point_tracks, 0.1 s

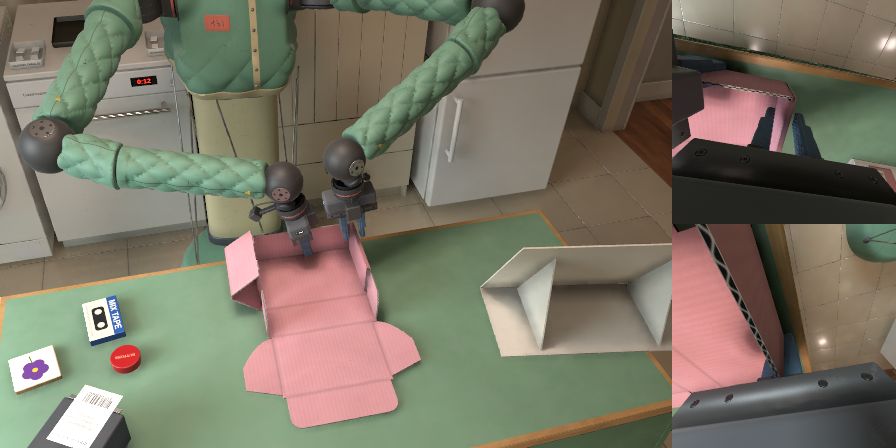R -67 58 1566, 22 71 67, -22 -64 74, 3. L 40 19 1520, 11 73 67, 97 -22 9, 26. Base. Camera 1092, 3 -75 -66
0: (292.7, 210.9, 1.485)
1: (307.2, 251.2, 1.557)
2: (305.4, 244.7, 1.574)
10: (347.7, 190.8, 1.439)
11: (362.6, 229.1, 1.522)
12: (342.9, 233.7, 1.518)
base: (0.000, 0.000, 0.000)

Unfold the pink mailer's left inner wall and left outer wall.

0: (292.6, 211.2, 1.485)
1: (307.1, 250.9, 1.558)
2: (305.5, 245.2, 1.573)
10: (348.5, 190.4, 1.440)
11: (363.4, 228.7, 1.522)
12: (343.7, 233.2, 1.518)
